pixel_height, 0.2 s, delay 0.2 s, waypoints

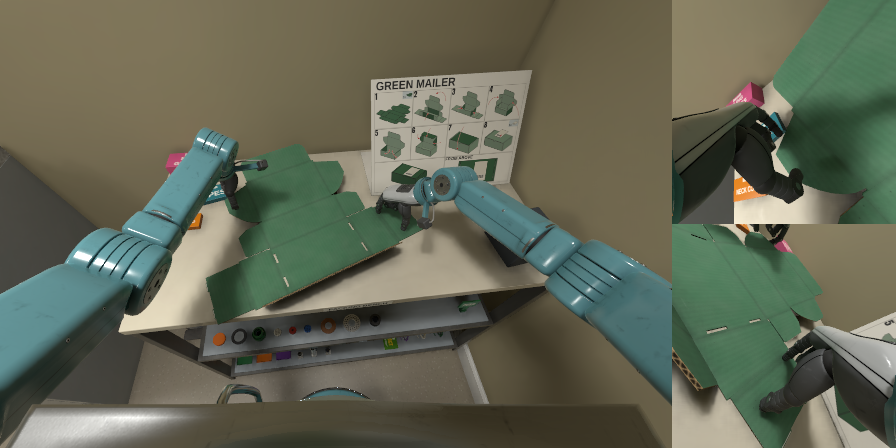R 149 606 454, 0 100 0, -73 0 69, 46, tips 14 7 126, 15 89 127, 6 45 63. L -273 576 491, -4 97 -23, 44 -19 -88, 38, tips 15 -10 115, 15 -84 116, 6 -44 74. Base. Head 0 54. Camera 624, 0 81 58, 100 0 0

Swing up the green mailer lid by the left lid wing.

R391221005500501500511t501491499i500507499m500499503 L235206043501499501499t500500500i500500499m500500500 B500500500 E498497
